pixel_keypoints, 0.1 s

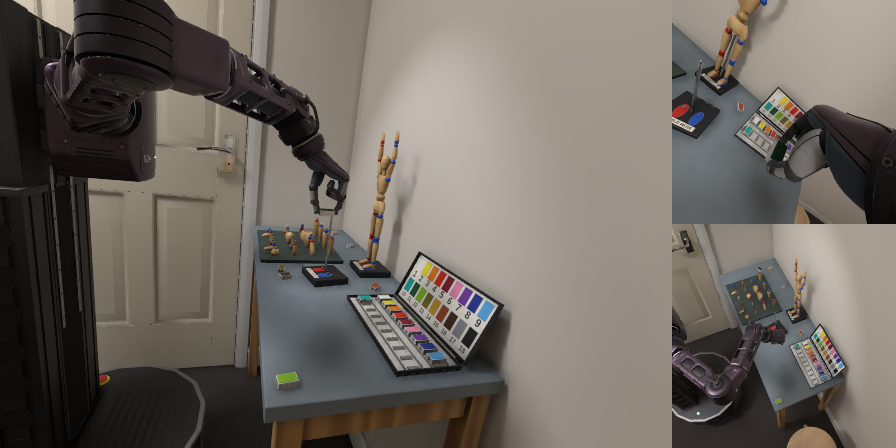R -17 -31 632, -12 97 23, 96 5 29, 16, tips 13 19 104, 13 57 105, 5 38 53, -9 36 47, -18 35 43. Base. Camera 345, 12 -97 -22

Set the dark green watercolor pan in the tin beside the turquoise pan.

R507421530496505532505506525t501513497i501489497m500500500r500500500l501499500 B500500500
